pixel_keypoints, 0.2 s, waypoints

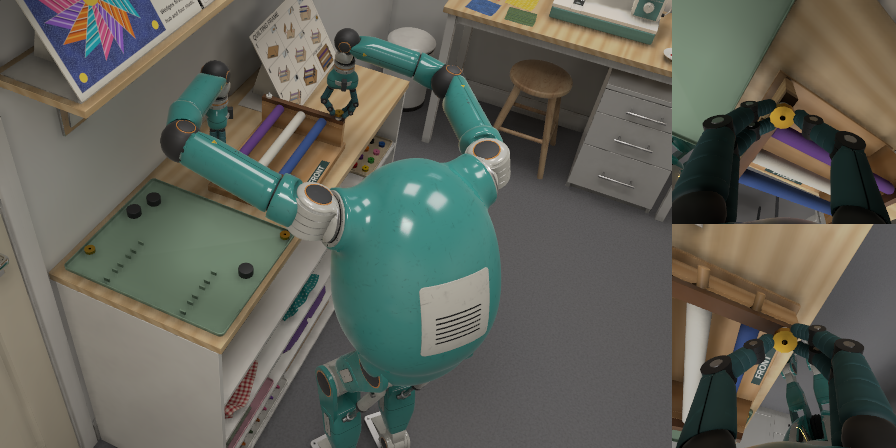R 9 -335 2136, -10 71 70, 99 2 12, 17, tips 0 -19 145, 12 15 146, -12 17 147. L -323 -209 1969, -9 71 70, -14 -70 70, 17, tips 0 18 145, 12 -17 146, -12 -16 146. Base. Camera 1403, 8 -71 -70

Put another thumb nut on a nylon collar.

R505280500498329503505333498t500512495i500493498m500489496 L381332500384382497380390503t500486495i500510497m500508497 B500500500
